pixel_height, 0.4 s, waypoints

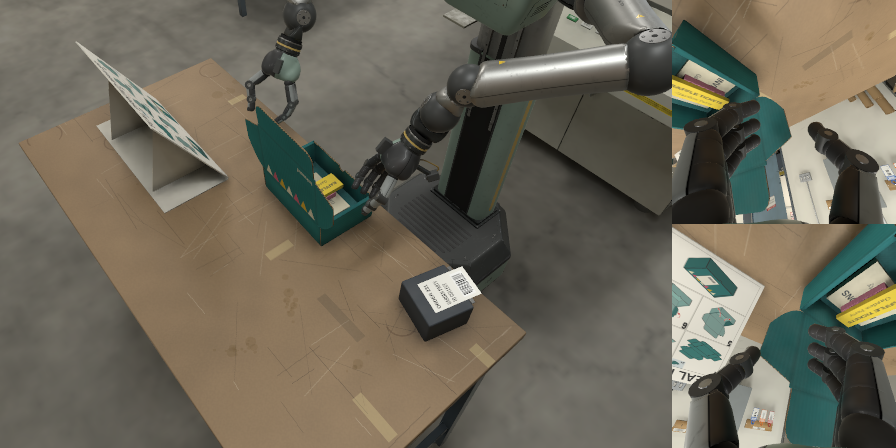R -163 847 1003, -37 81 -47, 93 26 -27, 55, tips 0 -37 145, 23 36 146, 0 36 146, -23 36 146. L 71 841 723, -56 80 -22, 0 -27 -96, 56, tips 0 38 145, 23 -36 146, 0 -36 146, -23 -36 146. Base. Camera 1053, 1 79 61, 100 -1 0

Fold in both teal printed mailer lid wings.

R248116210495489508499t500500500i500500500m500499500r500500500 L332201212494509506501t500500500i500500500m500500500r500500500 B500500500
